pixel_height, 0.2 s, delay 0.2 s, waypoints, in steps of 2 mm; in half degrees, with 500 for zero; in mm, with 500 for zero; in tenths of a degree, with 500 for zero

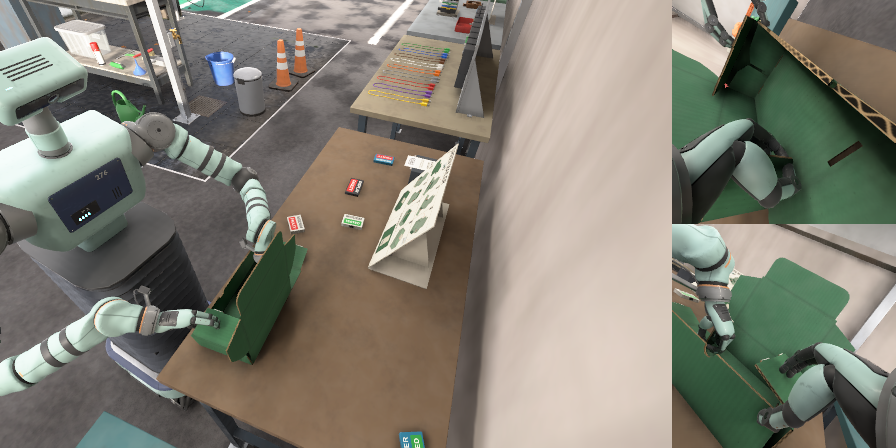R -295 810 416, 49 85 19, 87 -48 -11, 54, tips 12 6 104, 17 71 105, 4 74 105. L -160 896 565, 23 97 4, 8 -6 99, 0, tips 15 -27 89, 17 -38 88, 5 -37 53. Base. Camera 1695, 3 72 69, 100 -4 0

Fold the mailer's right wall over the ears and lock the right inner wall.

R211324436483493532489t501503500i500503500m500501500 L271294394501501500500t502483491i503514490m500500500 B500500500
